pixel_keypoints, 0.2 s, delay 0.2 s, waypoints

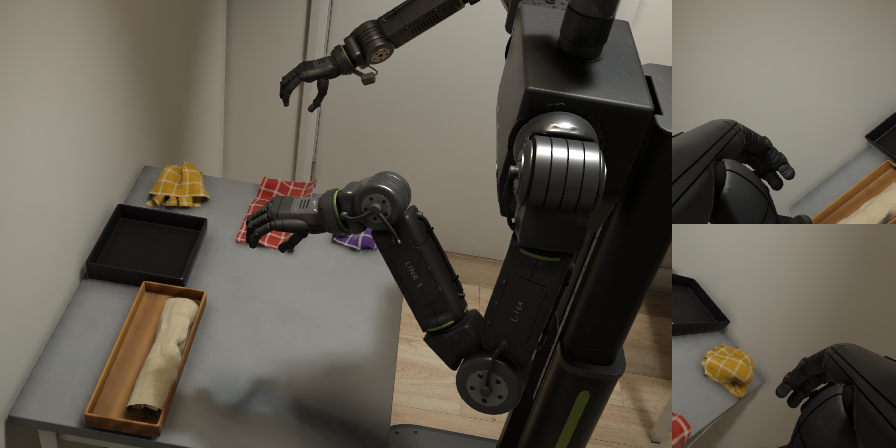R -77 -253 1759, -39 75 54, -90 -20 -38, 43, tips 12 11 104, 18 67 105, 3 67 105, -11 68 102, -23 70 92. L -98 23 1255, -46 61 65, 87 45 20, 30, tips 12 -18 104, 18 -61 105, 3 -61 105, -11 -61 102, -23 -63 92. Base. Camera 1111, 11 -77 -63

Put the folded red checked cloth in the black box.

R494247510481326508454312500t500501500i500500500m500498500r500500500l500500500 L468447499447531499421511500t500500500i500500500m500501500r500501500l500500500 B499500500
